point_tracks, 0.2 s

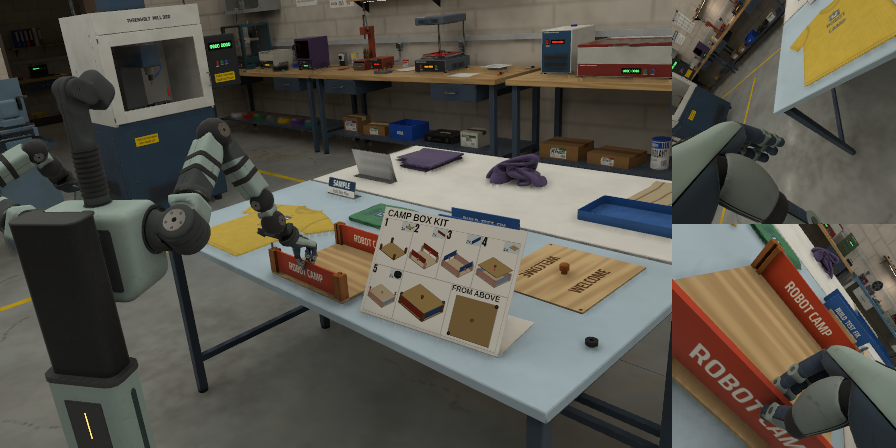R -90 125 1849, 11 92 36, 78 -31 55, 2, tips 12 29 105, 20 44 105, 5 44 105, -8 36 47. L -811 -43 1974, 10 94 33, -23 35 -91, 81, tips 13 10 103, 18 -89 104, 3 -89 105, -11 -90 102. Base. Camera 1613, -10 -93 -34
0: (300.2, 227.7, 1.806)
1: (302.6, 265.3, 1.843)
2: (308.4, 262.7, 1.855)
3: (0.012, 0.029, 0.105)
4: (0.020, 0.044, 0.105)
5: (0.005, 0.044, 0.105)
6: (-0.008, 0.036, 0.047)
10: (76.8, 174.2, 1.934)
11: (76.0, 215.0, 1.928)
12: (94.7, 204.9, 2.020)
13: (0.013, 0.010, 0.103)
14: (0.018, -0.089, 0.104)
15: (0.003, -0.089, 0.105)
16: (-0.011, -0.090, 0.102)
base: (0.000, 0.000, 0.000)

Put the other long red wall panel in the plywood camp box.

0: (300.1, 227.8, 1.806)
1: (302.4, 265.4, 1.843)
2: (308.4, 262.8, 1.856)
3: (0.012, 0.030, 0.104)
4: (0.020, 0.045, 0.106)
5: (0.005, 0.045, 0.105)
6: (-0.008, 0.035, 0.047)
10: (76.6, 174.2, 1.934)
11: (75.8, 215.0, 1.928)
12: (94.6, 204.9, 2.019)
